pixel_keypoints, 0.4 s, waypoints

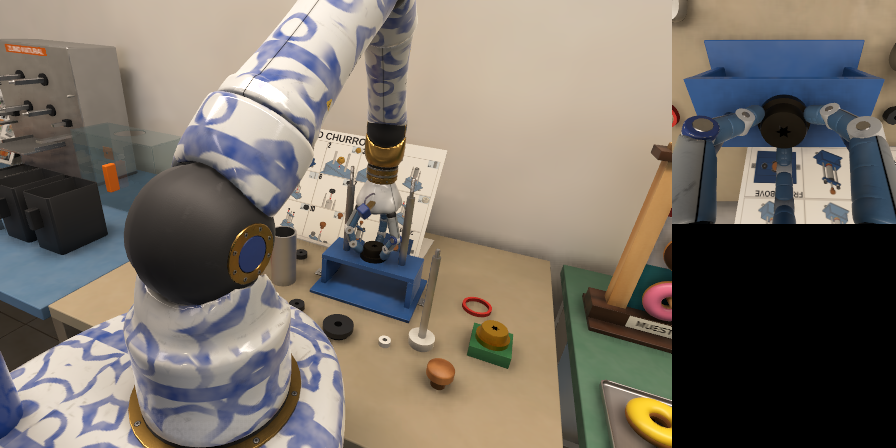R 81 48 845, -5 90 43, -58 -38 72, 45, tips 0 -31 147, 27 16 146, -26 15 147. Base. Camera 511, 5 -90 -44

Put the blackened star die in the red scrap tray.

R543453500544539508530525493t500542474i454473461m547473459 B500500500
